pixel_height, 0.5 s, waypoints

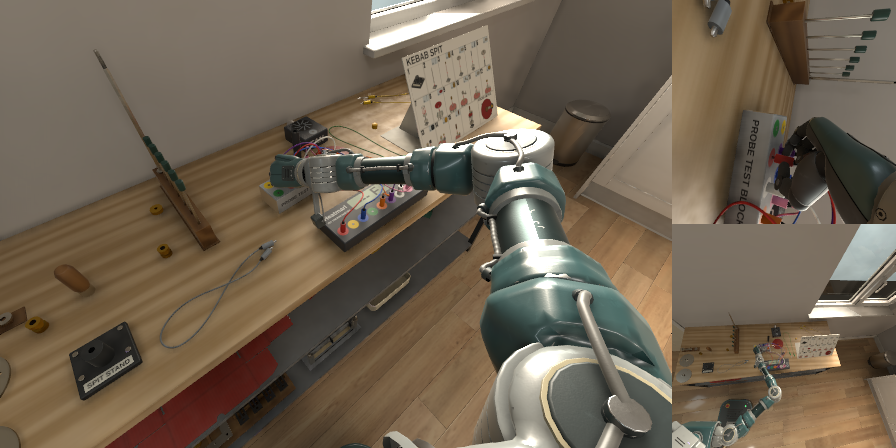R -118 532 621, 2 64 77, -100 -1 3, 0, tips 16 36 106, 18 57 109, 6 45 63, -10 43 56, -22 41 51. Base. Camera 600, 0 76 66, 100 0 0

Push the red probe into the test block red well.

R292182053499500499499t506526481i506474479m500500500r499501500l500501500 B500500500
